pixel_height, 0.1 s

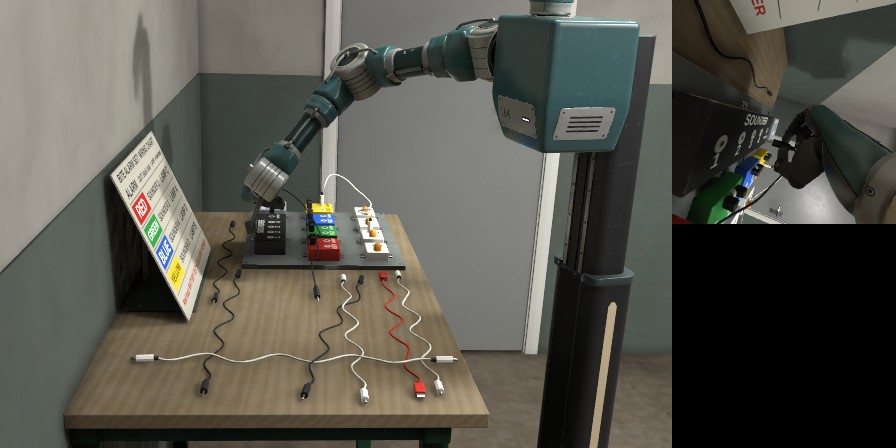R -131 506 1814, 48 50 72, -83 0 55, 1, tips 17 35 106, 19 56 108, 7 45 62, -10 43 56, -22 42 51. Base. Camera 591, 1 29 96, 100 -3 0

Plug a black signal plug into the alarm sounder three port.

R273205085500500500499t500506498i501495497m500500500r500500500l500500500 B500500500
